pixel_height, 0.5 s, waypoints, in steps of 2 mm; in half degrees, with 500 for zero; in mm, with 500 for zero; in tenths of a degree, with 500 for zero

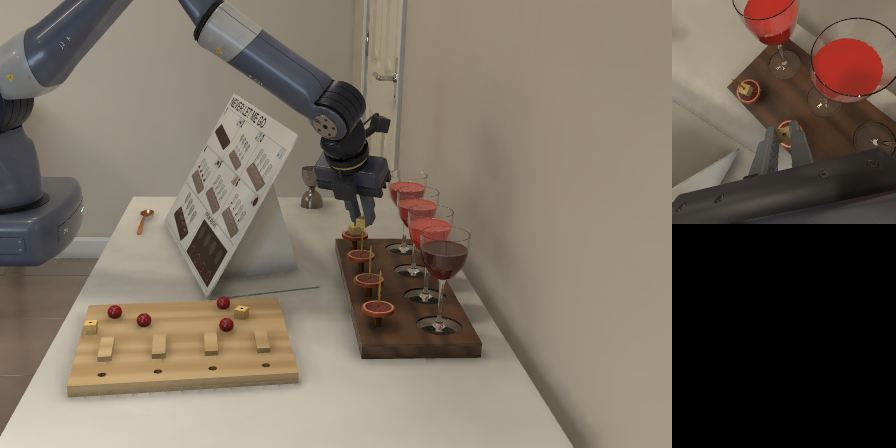R 56 404 1301, 22 86 46, 90 0 -43, 16. Base. Camera 1348, 1 31 95, 100 -3 0

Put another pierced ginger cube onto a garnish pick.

R361229458500500500493 B500500500
